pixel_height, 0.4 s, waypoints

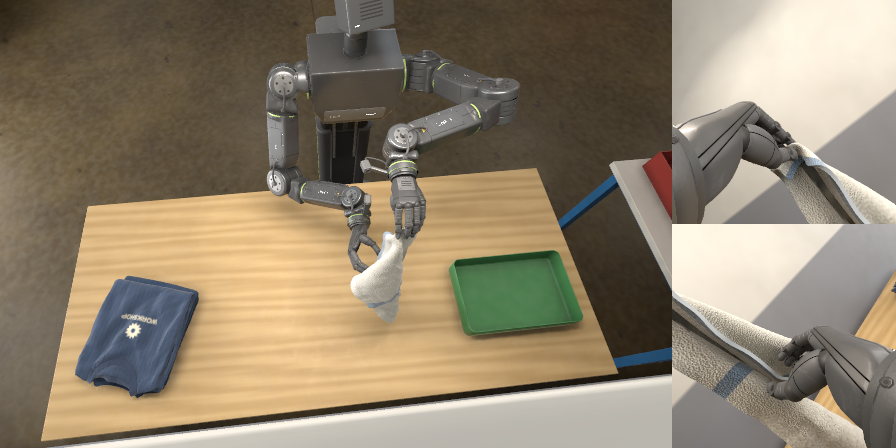R 112 960 355, 66 0 -75, -75 0 -66, 32, tips 13 17 105, 18 62 105, 4 62 105, -11 62 102, -23 64 92. L 143 733 338, 3 67 -75, -2 75 67, 1, tips 13 -29 105, 18 -42 106, 2 -42 107, -12 -41 104, -23 -39 92. Base. Camera 1320, 1 90 44, 100 -1 0

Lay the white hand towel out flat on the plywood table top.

R374263359500500500499t500500499i500500499m500500500r500500500l500500500 L399232587500500500499t506459476i496524487m503515491r501502498l500500500 B500500500
